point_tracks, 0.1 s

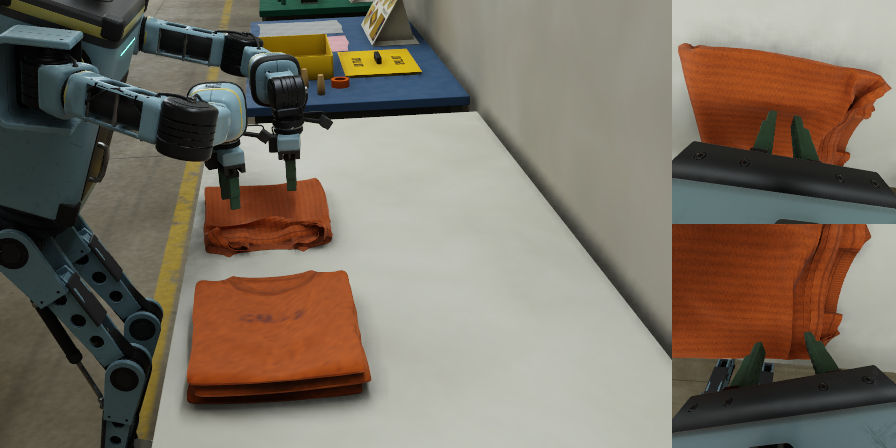R -227 -55 1822, 4 92 40, 41 35 -84, 56. L -99 -92 1902, 4 92 38, 2 38 -92, 22. Base. Camera 1584, -3 -91 -41
0: (224.3, 144.5, 1.774)
1: (224.3, 191.9, 1.854)
2: (234.9, 203.4, 1.791)
10: (287.7, 130.5, 1.857)
11: (290.5, 185.2, 1.883)
12: (291.0, 179.0, 1.922)
base: (0.000, 0.000, 0.000)

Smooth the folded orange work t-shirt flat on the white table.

0: (227.5, 145.5, 1.768)
1: (225.4, 193.0, 1.848)
2: (240.5, 204.2, 1.786)
10: (284.1, 129.4, 1.871)
11: (286.7, 183.5, 1.899)
12: (287.2, 177.4, 1.936)
